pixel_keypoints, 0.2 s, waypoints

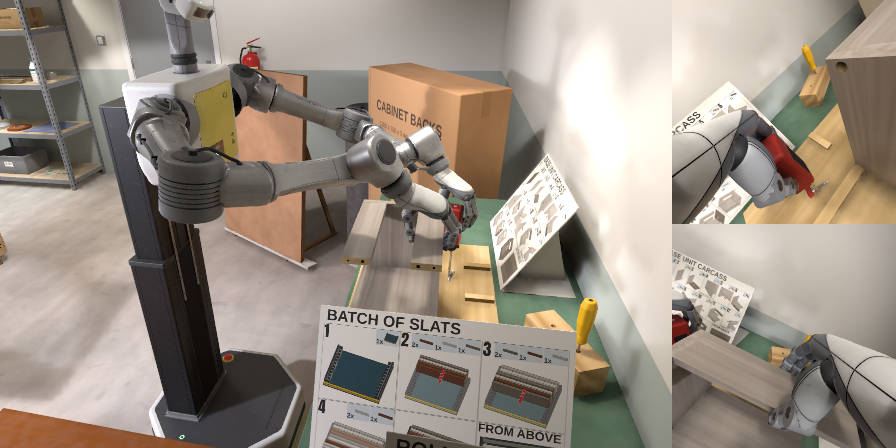R 200 27 1028, 10 77 63, 97 6 -22, 53, tips 13 17 134, 26 86 135, 7 87 135, -11 87 131. L 319 -1 1294, 0 91 41, -85 -22 48, 35, tips 14 -25 134, 20 -77 135, 5 -76 135, -12 -64 130. Base. Camera 1509, -3 -89 -45

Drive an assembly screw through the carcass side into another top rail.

R592449500577516498604518501t505554478i496466491m499482496r500491499 L621435499610495497624499502t500449476i501534487m501521491r500494502 B500500500
